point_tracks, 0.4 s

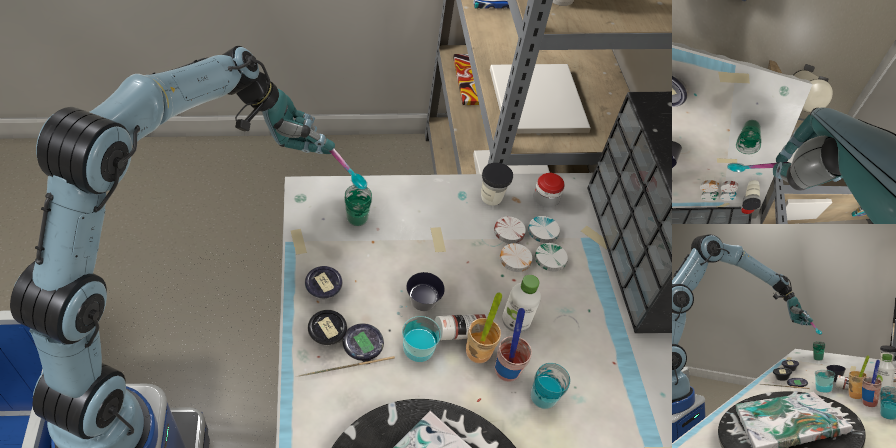R -21 -168 1532, 93 36 11, -23 30 93, 0, tips 18 48 148, 19 63 149, 8 53 75, -12 51 66, -26 50 61. Camera 2026, 0 -63 -78
0: (273.3, 124.6, 1.519)
1: (326.1, 143.7, 1.523)
2: (324.2, 147.4, 1.541)
3: (0.018, 0.048, 0.148)
4: (0.019, 0.063, 0.149)
5: (0.008, 0.053, 0.075)
6: (-0.012, 0.051, 0.066)
7: (-0.026, 0.050, 0.061)

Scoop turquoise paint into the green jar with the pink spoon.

0: (308.8, 137.8, 1.493)
1: (355.3, 169.2, 1.473)
2: (354.1, 172.5, 1.493)
3: (0.018, 0.055, 0.146)
4: (0.020, 0.057, 0.147)
5: (0.007, 0.053, 0.075)
